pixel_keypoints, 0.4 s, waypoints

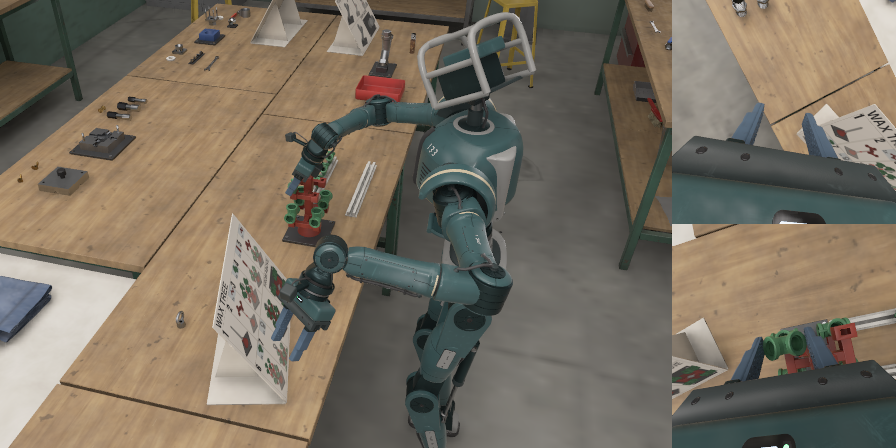R -130 -116 1961, -47 64 61, 25 -57 78, 55. L -96 236 1267, -42 87 27, -60 -49 64, 54. Base. Camera 1283, 1 -80 -60

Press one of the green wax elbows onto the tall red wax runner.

R474403502452455499461433504 L475602500 B500500500
